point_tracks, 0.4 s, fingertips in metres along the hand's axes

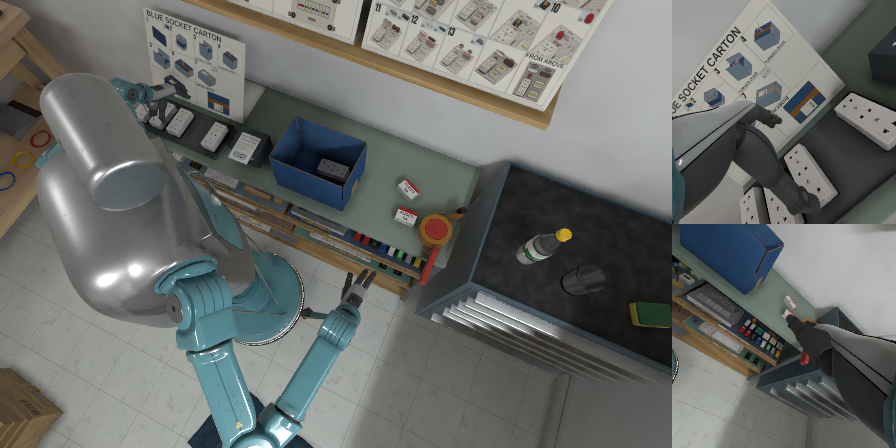R 40 221 1005, -4 41 91, 54 -76 36, 30, tips 56 104 74, 27 144 97, 4 153 102. L -580 -418 1329, 1 34 94, -50 82 -29, 96, tips 17 22 117, 21 -112 122, 4 -115 120. Base. Camera 2072, -1 -34 -94
0: (353.3, 293.2, 0.896)
1: (344.9, 311.0, 0.996)
2: (354.4, 295.9, 1.014)
3 thumb: (0.056, 0.104, 0.074)
4 index: (0.027, 0.144, 0.097)
5 middle: (0.004, 0.153, 0.102)
10: (160.0, 84.9, 1.216)
11: (165.3, 119.6, 1.312)
12: (185.2, 96.4, 1.345)
13 thumb: (0.017, 0.022, 0.117)
14 index: (0.021, -0.112, 0.122)
15 middle: (0.004, -0.115, 0.120)
base: (0.000, 0.000, 0.000)

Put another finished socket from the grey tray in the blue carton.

0: (353.3, 293.1, 0.896)
1: (344.9, 310.9, 0.996)
2: (354.4, 295.8, 1.014)
3 thumb: (0.056, 0.104, 0.075)
10: (155.4, 86.2, 1.234)
11: (161.6, 120.7, 1.330)
12: (179.5, 96.9, 1.365)
13 thumb: (0.016, 0.022, 0.118)
14 index: (0.021, -0.115, 0.119)
15 middle: (0.004, -0.115, 0.121)
